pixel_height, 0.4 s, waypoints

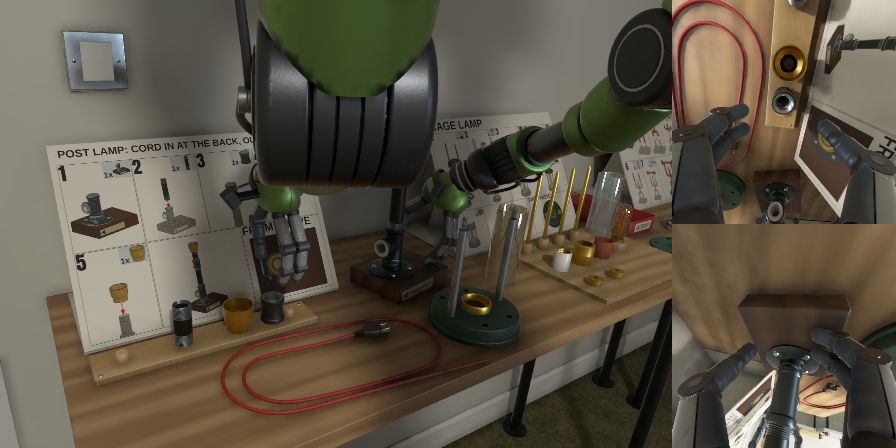R 170 389 897, -42 90 -9, 67 24 -70, 60, tips 0 -39 145, 12 38 147, -12 38 147. L -76 341 704, 0 100 0, -56 0 83, 75, tips 0 46 145, 12 -46 147, -12 -46 147. Base. Camera 451, 2 36 93, 100 -5 0

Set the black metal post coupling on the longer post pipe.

R414249053500500500506t500500500i500513502m500500500 L271290058500504500468t500482500i500517500m500517500 B500500500
